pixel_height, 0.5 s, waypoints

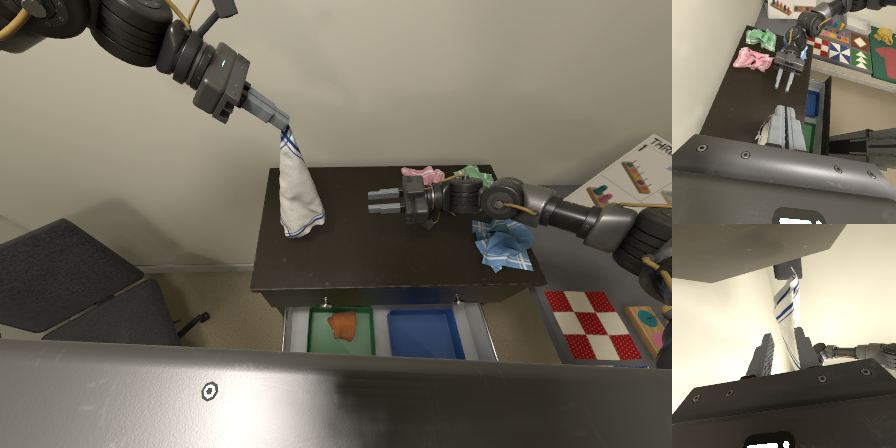R 91 498 386, -98 18 4, -4 1 -100, 30. L -94 268 383, 74 67 3, 5 -1 -100, 2. Base. Camera 1052, 0 84 54, 100 0 0

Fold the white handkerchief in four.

R372201554500500500500 L278121779500500516498 B500500500
